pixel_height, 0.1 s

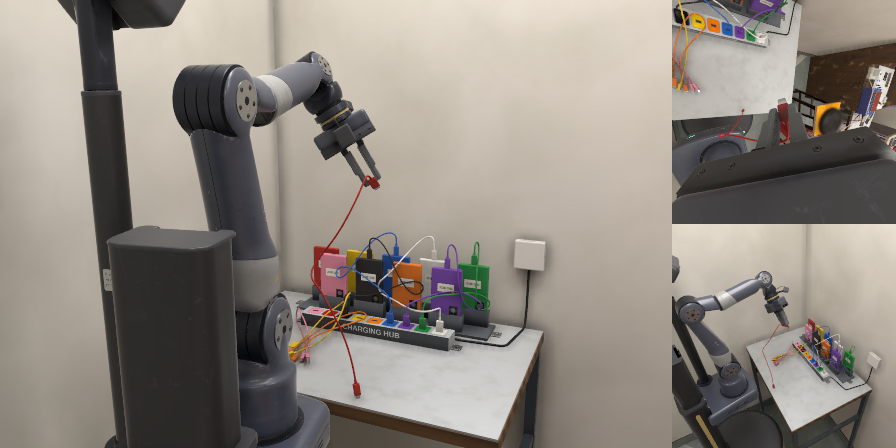R 64 178 1181, 51 86 -2, 86 -51 -2, 15. Base. Camera 590, 0 22 97, 100 1 0

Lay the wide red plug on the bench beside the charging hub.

R386191382517520488485 B500500500
